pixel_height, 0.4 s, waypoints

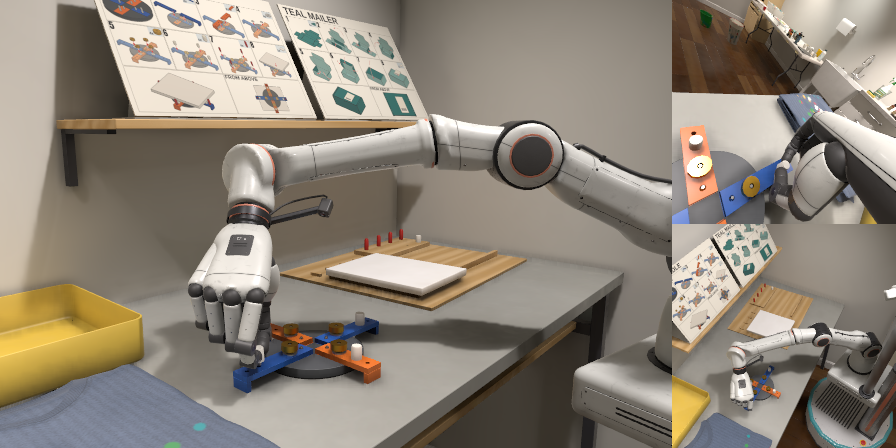R -115 326 726, 1 100 0, -9 0 -100, 1, tips 28 50 155, 26 80 155, 9 64 89, -15 61 80, -31 59 73. Base. Camera 358, 0 18 98, 100 0 0

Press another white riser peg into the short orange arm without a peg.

R253365025500500500499t502525485i505477487m500500500r500500500l501500500 B500500500
